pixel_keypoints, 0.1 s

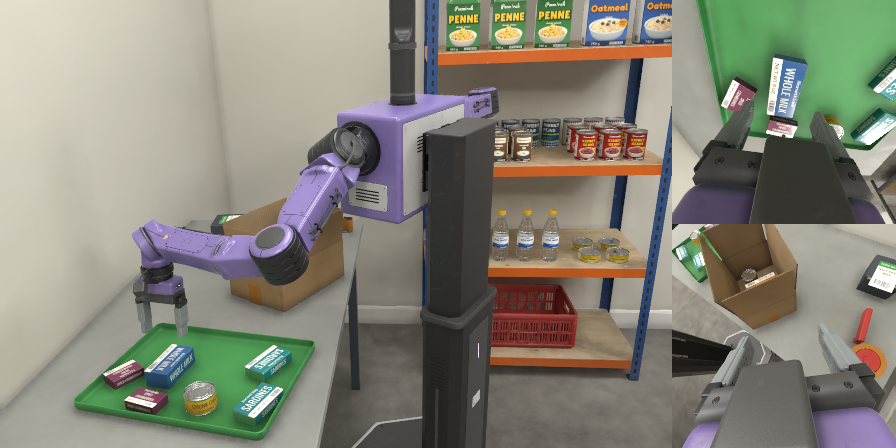R 33 -194 1896, -55 81 -18, -61 -25 75, 94. L -386 235 1301, 3 96 28, 95 6 -30, 82. Base. Camera 777, -4 -94 -35

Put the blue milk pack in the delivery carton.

R529368500519415502499406498 L325603510351680510312672509
